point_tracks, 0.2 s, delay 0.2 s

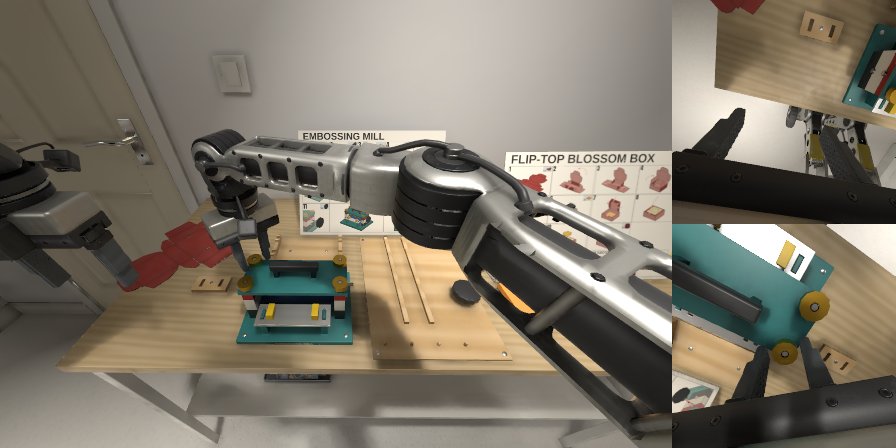R -161 68 445, 0 80 60, -75 40 -53, 36. L -336 72 308, 0 79 61, 100 0 1, 87. Base. Head 0 37. Camera 435, 0 -80 -61
0: (238.4, 206.7, 0.373)
1: (266.7, 250.9, 0.460)
2: (240.1, 264.4, 0.431)
10: (14.5, 200.6, 0.234)
11: (129.7, 275.0, 0.308)
12: (51.4, 275.5, 0.307)
base: (0.000, 0.000, 0.000)
head: (-0.001, 0.650)

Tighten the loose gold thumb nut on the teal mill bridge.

0: (237.5, 206.6, 0.373)
1: (258.2, 255.0, 0.451)
2: (248.6, 259.8, 0.441)
head: (-0.004, 0.651)
